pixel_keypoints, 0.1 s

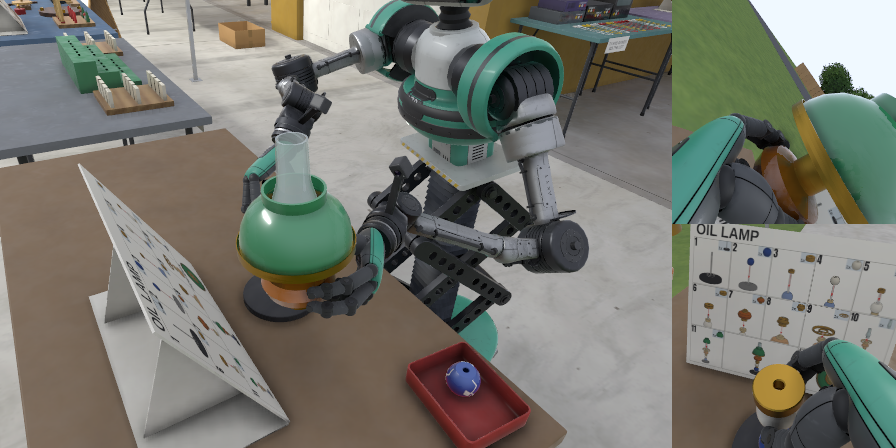R -99 -8 818, 22 97 8, -87 23 -44, 35, tips 15 19 124, 24 69 126, 6 69 125, -11 43 56, -22 42 51. L -38 61 588, -91 14 -38, -39 -56 73, 80, tips 13 3 125, 23 -91 126, 5 -93 125, -8 -30 78, -22 -42 51. Base. Camera 618, 5 -84 -55

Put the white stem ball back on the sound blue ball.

R426391503452489499431496507t502523495i498488497m500489496r500500500l501499500 L552546500458538491481603509t506453497i499521499m501524497r500499502l500500500 B500500500
